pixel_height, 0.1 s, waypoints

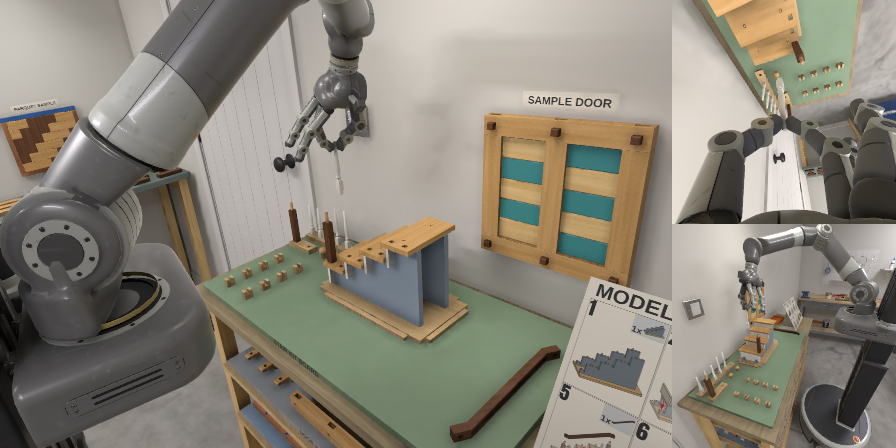R -29 252 1029, -19 93 30, -93 -8 -35, 1, tips 0 -13 175, 30 94 176, 0 11 177, -30 99 175. Base. Camera 647, -4 41 91, 99 11 0

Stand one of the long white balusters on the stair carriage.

R329129432500496501499t500510496i500500500m500483493r500500500 B501500500
